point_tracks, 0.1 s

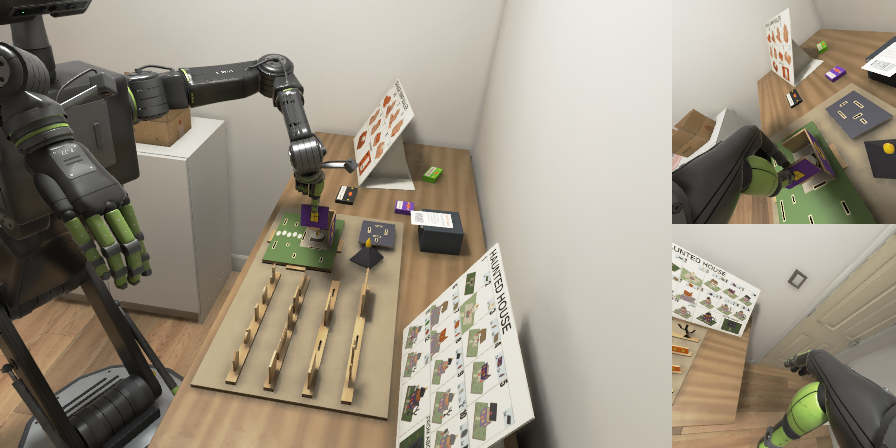R -278 33 639, -7 85 52, 83 34 -45, 96, tips 15 -12 123, 21 106 124, 4 106 125, -13 107 122, -28 104 102. L -54 -46 1340, -6 83 55, -9 55 -83, 0, tips 16 -40 125, 16 -55 126, 7 -43 68, -10 -42 61, -21 -40 55. Base. Camera 806, 7 -85 -52
0: (90.4, 160.5, 0.577)
1: (78.7, 233.9, 0.665)
2: (138.9, 268.2, 0.613)
3: (0.015, -0.012, 0.123)
4: (0.021, 0.106, 0.124)
5: (0.004, 0.106, 0.125)
6: (-0.013, 0.107, 0.122)
7: (-0.028, 0.104, 0.102)
10: (315.8, 163.2, 1.274)
11: (313.4, 207.1, 1.332)
12: (314.3, 203.1, 1.348)
13: (0.016, -0.040, 0.125)
14: (0.016, -0.055, 0.126)
15: (0.007, -0.043, 0.068)
16: (-0.010, -0.042, 0.061)
17: (-0.021, -0.040, 0.055)
base: (0.000, 0.000, 0.000)

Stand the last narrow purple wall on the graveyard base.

0: (90.9, 161.6, 0.576)
1: (79.2, 234.9, 0.664)
2: (139.4, 269.3, 0.612)
10: (315.1, 174.9, 1.289)
11: (312.8, 217.8, 1.347)
12: (313.8, 213.6, 1.364)
13: (0.017, -0.045, 0.123)
14: (0.017, -0.050, 0.124)
15: (0.007, -0.043, 0.069)
